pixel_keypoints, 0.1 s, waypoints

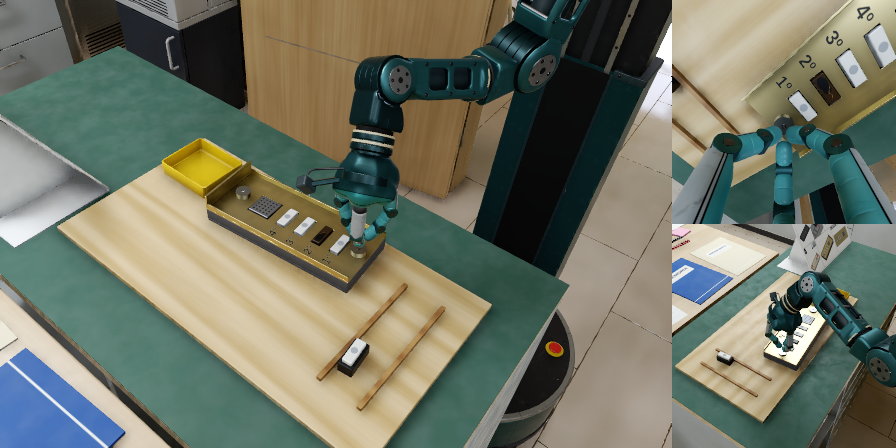R 39 15 915, -5 71 71, 23 -68 69, 7, tips 0 -12 152, 10 6 152, -10 6 153. Base. Camera 1591, 4 -71 -70

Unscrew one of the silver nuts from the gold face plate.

R529437513519530513528515510t500500501i500500500m499501501 B501500500
